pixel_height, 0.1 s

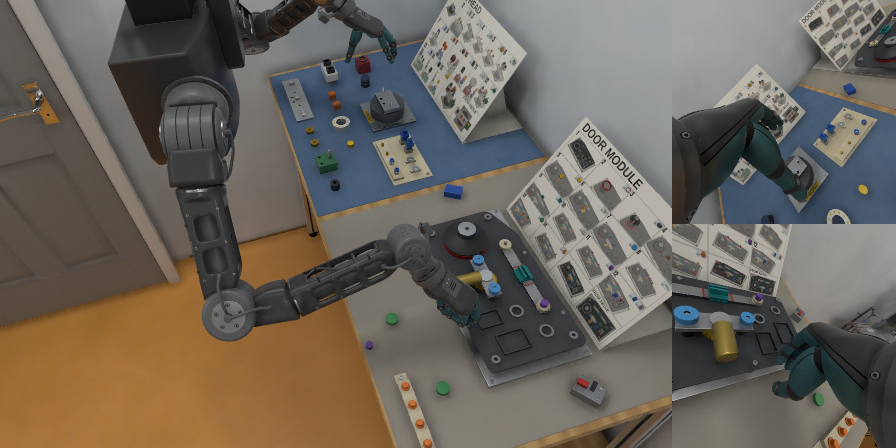R 172 1020 581, 0 100 0, 88 0 -48, 27, tips 15 26 124, 24 68 126, 7 68 126, -10 40 66. L 25 843 1268, 0 100 -1, -100 0 10, 96, tips 15 12 123, 21 -106 124, 4 -106 125, -13 -107 122. Base. Camera 1097, -6 77 64, 100 8 0

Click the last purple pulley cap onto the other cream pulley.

R428321063500491500501t500500500i500500500m500499500r500500500 L369058254500500500500 B500500500
